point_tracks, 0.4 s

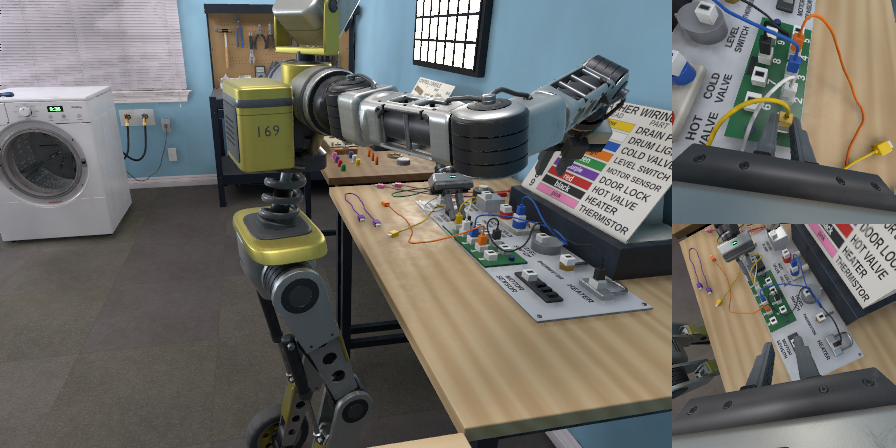R 407 -106 883, 4 53 85, 100 2 -6, 28. L 332 -23 1272, 12 94 -32, -98 7 -17, 17. Base. Camera 515, 0 -92 -39
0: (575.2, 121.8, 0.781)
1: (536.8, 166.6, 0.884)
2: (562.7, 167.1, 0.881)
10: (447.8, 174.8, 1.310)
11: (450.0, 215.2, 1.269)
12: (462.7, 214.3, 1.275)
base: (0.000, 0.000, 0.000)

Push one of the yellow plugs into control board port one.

0: (575.0, 121.8, 0.781)
1: (536.7, 166.7, 0.884)
2: (562.6, 167.1, 0.881)
10: (447.8, 174.3, 1.310)
11: (448.2, 214.7, 1.267)
12: (464.8, 213.5, 1.275)
